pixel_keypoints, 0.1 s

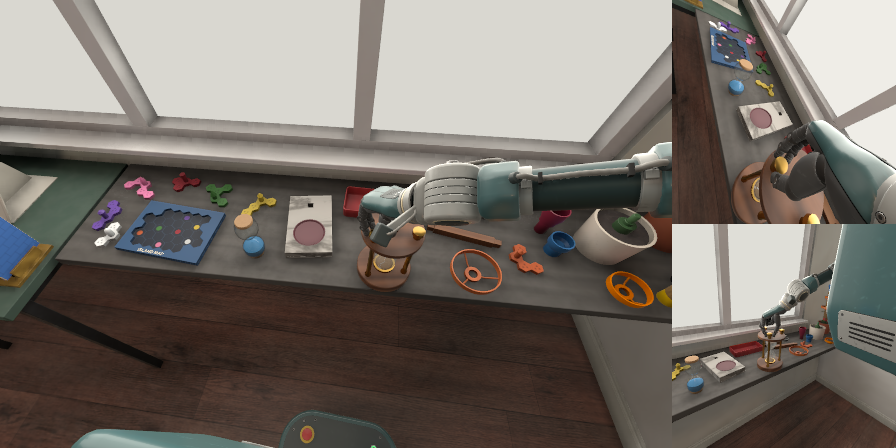R 79 19 577, 1 60 80, -58 -65 49, 18, tips 16 28 124, 25 61 126, 6 61 125, -10 40 58, -21 40 53. Base. Camera 669, 0 -60 -80

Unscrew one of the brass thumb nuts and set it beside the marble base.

R549444514543512515534503498t499511497i498491497m500496498r500501498l500500499 B500500500
